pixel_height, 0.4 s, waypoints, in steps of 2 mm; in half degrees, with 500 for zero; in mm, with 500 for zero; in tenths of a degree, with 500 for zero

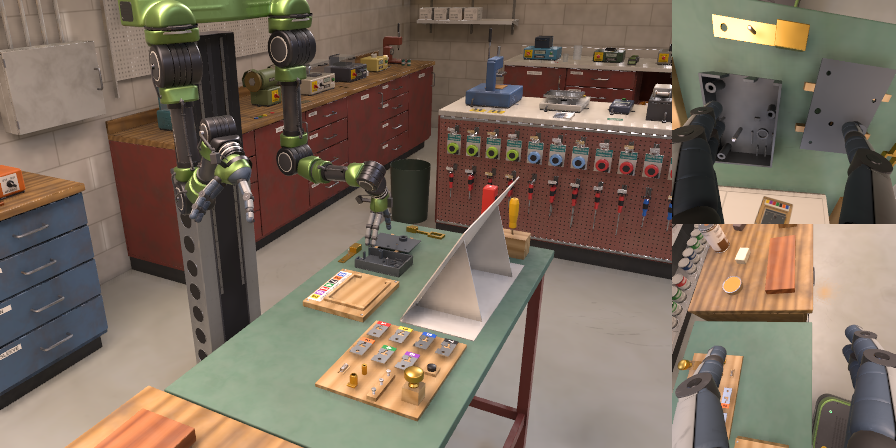R -278 519 1344, -19 75 -64, -92 9 37, 126, tips 0 -75 146, 12 74 147, -12 74 147. L 126 817 1910, -1 100 1, 47 0 88, 126, tips 0 75 145, 12 -74 147, -12 -74 147. Base. Camera 1760, -1 38 93, 100 3 0

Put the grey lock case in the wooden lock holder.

R220213622500500500500t500500500i500500500m500500500 L378232473500500500500 B538475476
